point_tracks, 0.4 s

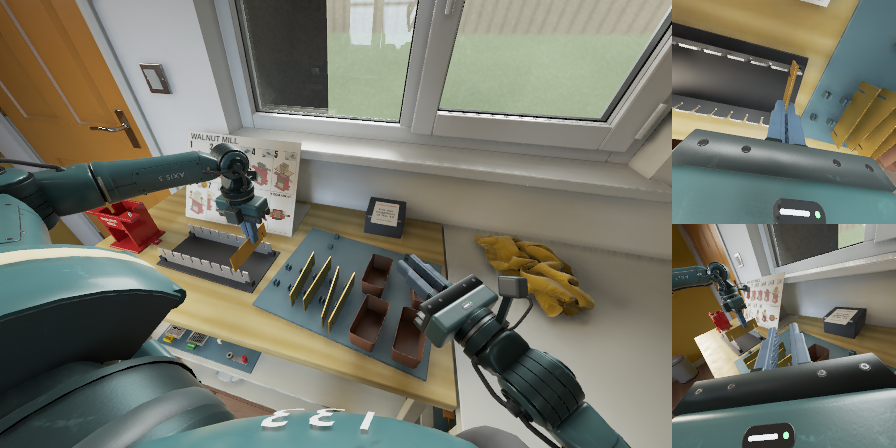R 127 72 420, -49 -54 68, 87 -30 39, 16. L -216 34 628, 1 78 63, 95 19 -25, 1. Base. Head 31 39. Camera 1326, 0 -78 -63
0: (469.0, 321.6, 0.338)
1: (400.3, 268.9, 0.413)
2: (416.2, 261.0, 0.427)
10: (239.5, 197.0, 0.553)
11: (254.8, 237.2, 0.625)
12: (247.6, 235.5, 0.630)
base: (0.000, 0.000, 0.000)
head: (0.541, 0.680)

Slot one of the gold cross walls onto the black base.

0: (468.9, 321.7, 0.338)
1: (400.3, 268.9, 0.413)
2: (416.2, 261.1, 0.427)
10: (240.3, 201.2, 0.558)
11: (255.2, 240.4, 0.631)
12: (248.5, 238.7, 0.636)
head: (0.539, 0.680)
